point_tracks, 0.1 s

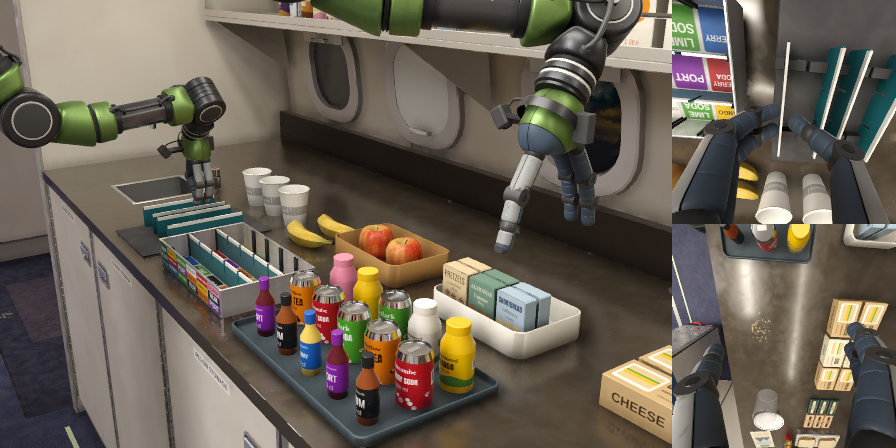R 237 1 832, 1 95 33, 76 -22 62, 126, tips 0 -75 146, 12 74 147, -12 74 147. L -307 -62 1636, 1 95 33, -53 -27 81, 8, tips 0 13 146, 12 -12 146, -12 -12 146. Base. Camera 579, -1 -95 -32
0: (552.7, 119.1, 0.793)
1: (504.1, 238.6, 0.787)
2: (578.8, 210.2, 0.877)
3: (0.000, -0.075, 0.146)
4: (0.012, 0.074, 0.147)
5: (-0.012, 0.074, 0.147)
10: (193.8, 142.7, 1.597)
11: (195.5, 193.8, 1.647)
12: (200.3, 196.9, 1.625)
13: (0.000, 0.013, 0.146)
14: (0.012, -0.012, 0.146)
15: (-0.012, -0.012, 0.146)
base: (0.000, 0.000, 0.000)

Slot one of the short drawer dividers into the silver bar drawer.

0: (553.0, 119.3, 0.793)
1: (504.3, 238.7, 0.787)
2: (579.0, 210.4, 0.877)
10: (199.2, 154.5, 1.611)
11: (200.8, 204.8, 1.661)
12: (205.6, 208.0, 1.638)
13: (0.000, 0.013, 0.145)
